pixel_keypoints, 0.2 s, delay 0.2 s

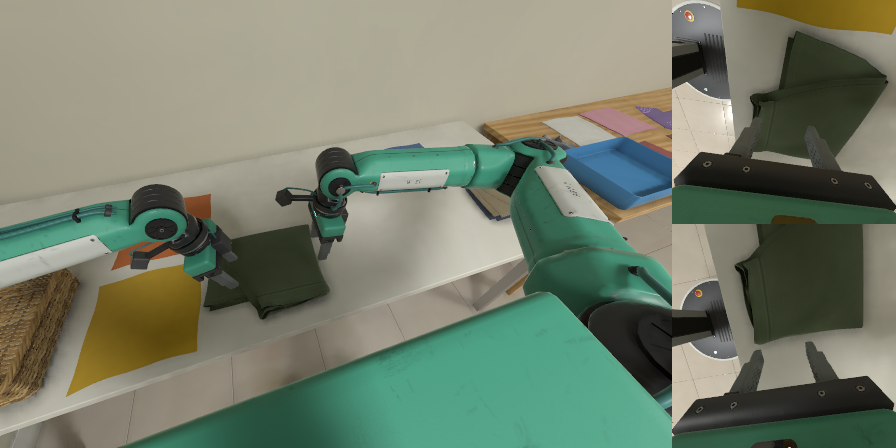R -42 48 587, -20 67 71, -31 -73 61, 58. L -236 104 548, 20 58 79, -29 -73 62, 61. Base. Head -18 50. Camera 627, 0 -64 -77

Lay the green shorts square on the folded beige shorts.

R489471513484544510477507510 L362519517395540513396584513 B500500500
